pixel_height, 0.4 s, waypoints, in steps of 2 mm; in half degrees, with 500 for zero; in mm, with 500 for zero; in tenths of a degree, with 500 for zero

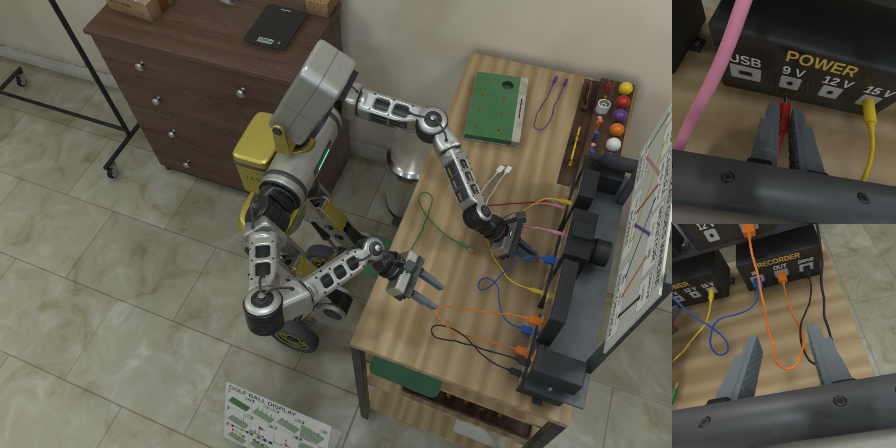R 148 1287 594, 75 57 -32, -39 0 -92, 45. L 442 1424 767, 76 57 -32, -39 0 -92, 11. Base. Camera 2292, -6 84 53, 100 7 0

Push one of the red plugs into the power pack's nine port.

R434295502500500500500 L533257433500500500489 B500500500
